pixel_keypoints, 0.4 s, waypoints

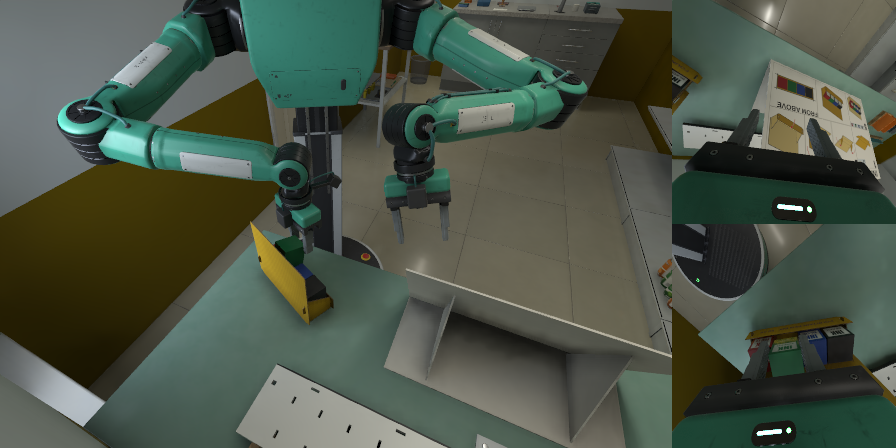R -81 41 780, 1 74 67, 63 52 -58, 44. L 166 20 636, 21 88 43, 95 -9 -29, 71. Base. Camera 672, -1 -74 -67

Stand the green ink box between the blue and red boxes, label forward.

R456486524457531521471549530 L578427500 B500500500
